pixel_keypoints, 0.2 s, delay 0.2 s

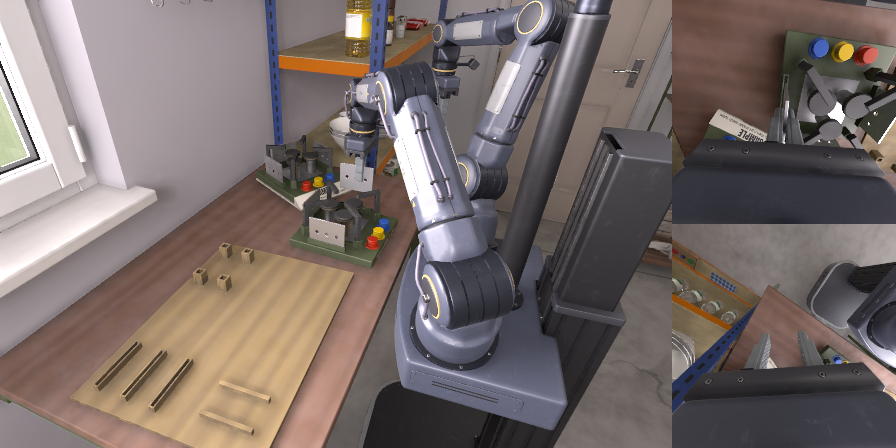R 295 -315 1178, -2 84 54, 29 52 -80, 40. L 66 -132 1101, -2 84 54, -37 49 -79, 3. Base. Camera 1482, 2 -84 -54

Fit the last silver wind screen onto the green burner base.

R605275500 L524384519522446521523442515 B500500500
